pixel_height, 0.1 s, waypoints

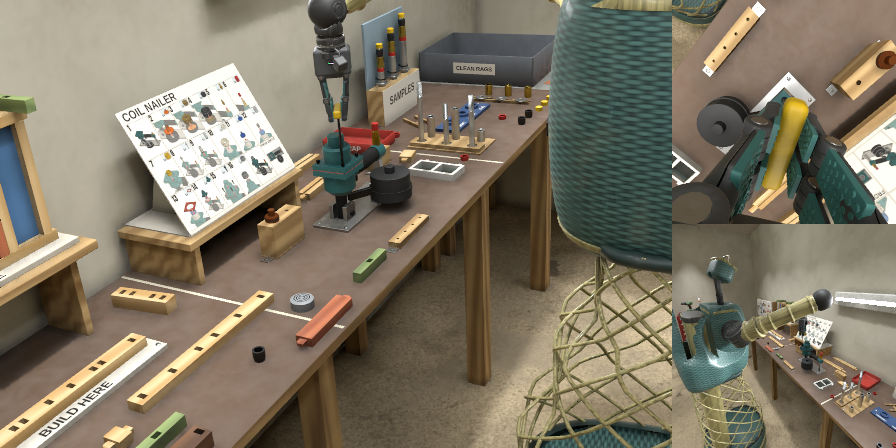R -47 552 1806, 0 100 0, -100 0 3, 17. Base. Camera 845, -4 42 91, 100 9 0

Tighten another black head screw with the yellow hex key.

R337111292500552500483 B500500499
